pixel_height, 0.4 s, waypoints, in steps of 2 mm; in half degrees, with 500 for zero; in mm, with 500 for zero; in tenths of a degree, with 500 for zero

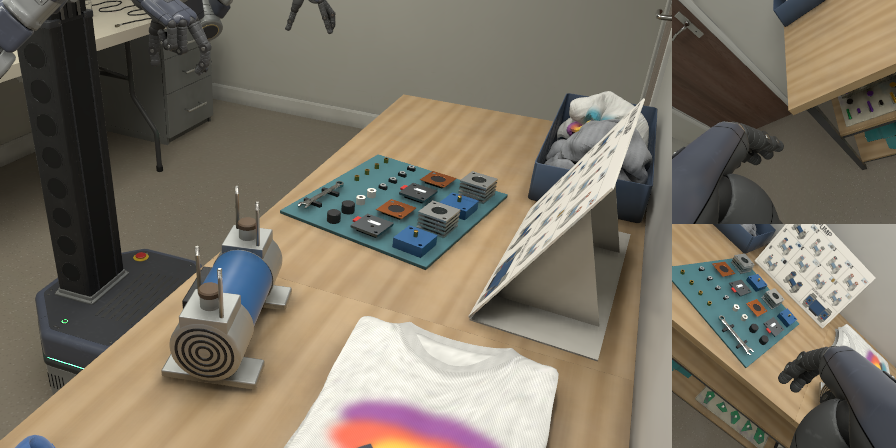R -266 353 1206, 0 100 0, 95 0 -30, 77, tips 15 0 124, 24 92 125, 6 92 125, -10 40 67, -21 39 60. L -54 451 1938, 0 100 0, -100 0 8, 96, tips 15 12 123, 21 -106 124, 4 -106 125, -13 -107 122, -28 -104 102. Base. Camera 1425, 2 49 87, 100 -5 0

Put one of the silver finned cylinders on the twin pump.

R204048528500492500497t500502500i499499500m500499500r500500499l500501500 L308027487
